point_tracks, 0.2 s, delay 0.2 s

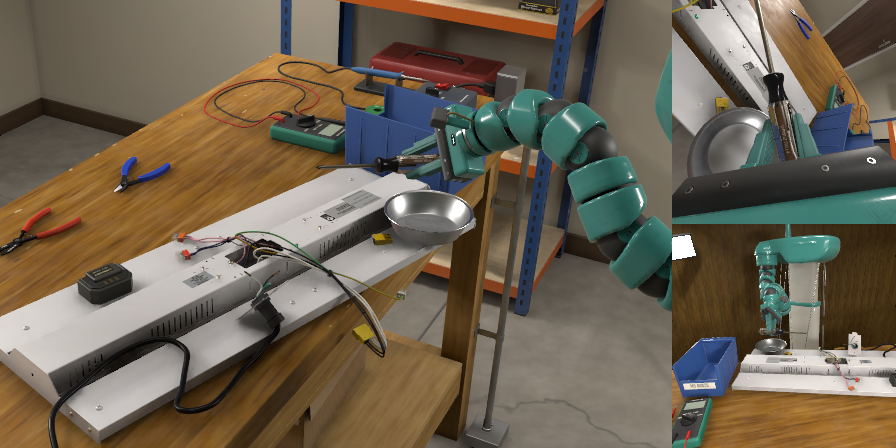R 125 -98 1546, -67 28 69, -16 -96 23, 25. Camera 808, 3 -87 -49
0: (469.1, 137.5, 1.463)
1: (414.6, 175.9, 1.540)
2: (409.5, 149.4, 1.551)

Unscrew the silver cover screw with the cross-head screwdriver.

0: (443.6, 103.1, 1.420)
1: (387.9, 129.2, 1.507)
2: (382.4, 117.6, 1.503)
